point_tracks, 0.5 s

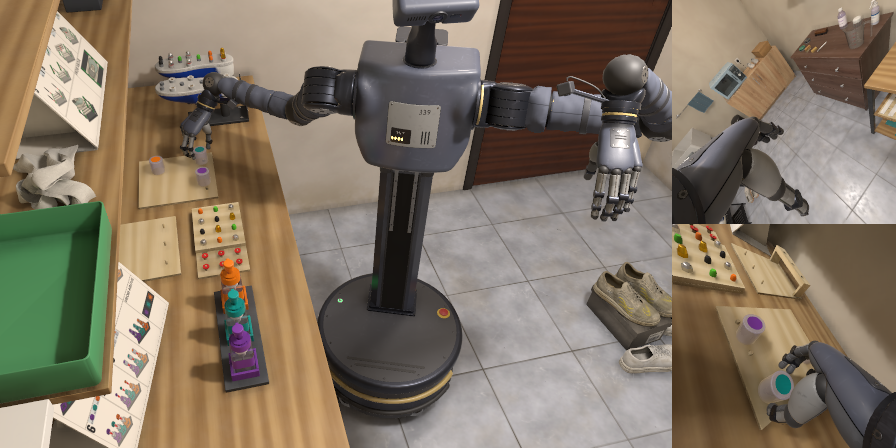R -448 -242 1930, -3 75 66, -64 50 -59, 54, tips 15 12 124, 24 81 125, 6 81 125, -10 41 66, -22 38 59. L 493 -58 1123, -1 74 68, 15 -67 73, 96, tips 15 12 123, 21 -106 124, 4 -106 125, -13 -107 122, -28 -104 102. Base. Camera 1184, 1 -74 -68
0: (193.9, 117.7, 1.851)
1: (207.4, 144.7, 1.952)
2: (189.9, 154.3, 1.908)
3: (0.015, 0.012, 0.124)
4: (0.024, 0.081, 0.125)
5: (0.006, 0.081, 0.125)
6: (-0.010, 0.041, 0.066)
7: (-0.022, 0.038, 0.059)
10: (613.3, 140.4, 1.042)
11: (587.6, 174.1, 1.165)
12: (598.0, 212.4, 1.081)
13: (0.015, 0.012, 0.123)
14: (0.021, -0.106, 0.124)
15: (0.004, -0.106, 0.125)
16: (-0.013, -0.107, 0.122)
17: (-0.028, -0.104, 0.102)
base: (0.000, 0.000, 0.000)

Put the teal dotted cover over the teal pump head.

0: (193.9, 117.7, 1.851)
1: (205.4, 145.7, 1.947)
2: (192.0, 153.0, 1.913)
3: (0.015, 0.020, 0.124)
4: (0.024, 0.071, 0.125)
5: (0.006, 0.071, 0.125)
6: (-0.010, 0.041, 0.065)
7: (-0.021, 0.038, 0.059)
10: (613.5, 140.4, 1.042)
11: (587.7, 174.1, 1.165)
12: (598.1, 212.4, 1.081)
